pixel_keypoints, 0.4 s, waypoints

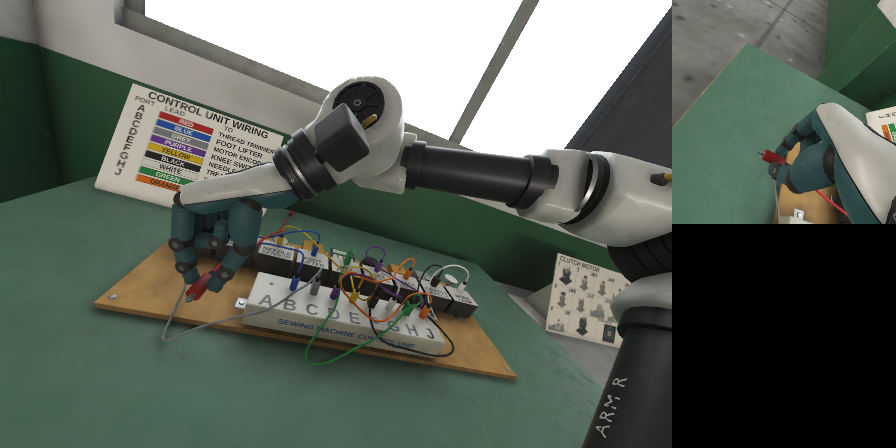R -139 54 237, -35 91 24, -94 -33 -12, 2, tips 17 34 125, 17 57 126, 7 45 64, -10 43 57, -21 41 52. Base. Head -52 10. Camera 372, 33 -85 -41

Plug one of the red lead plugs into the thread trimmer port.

R359565604352689627338682634t501508498i500492498m500500500r500500499l500501499 B500500500
